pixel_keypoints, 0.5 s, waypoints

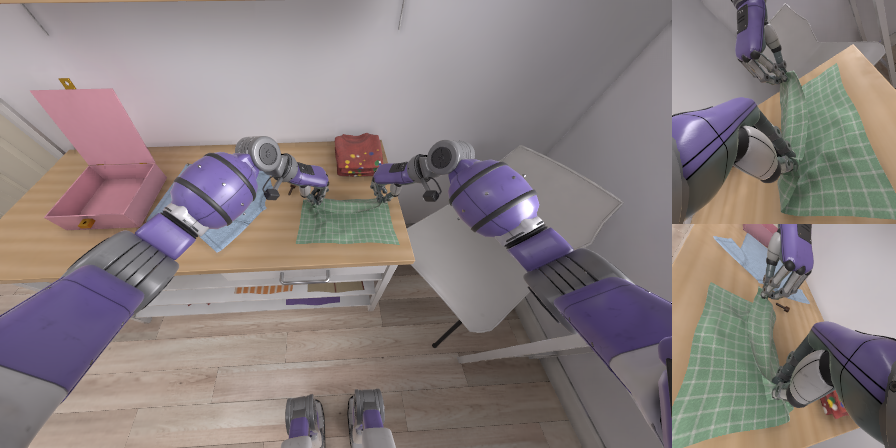R 132 -75 643, -1 47 88, -88 -41 21, 0, tips 15 37 125, 21 49 125, 6 52 126, -12 48 122. L -57 -68 638, -1 47 88, -94 28 -16, 0, tips 14 -41 123, 22 -51 126, 5 -48 124, -13 -47 122. Base. Head -5 55. Camera 1308, 0 -57 -82

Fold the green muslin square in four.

R555436505551483494541477500t506543475i496474485m499486492r500501500 L477439507477484498484482498t507462477i496527486m500510494r500499500 B500500500
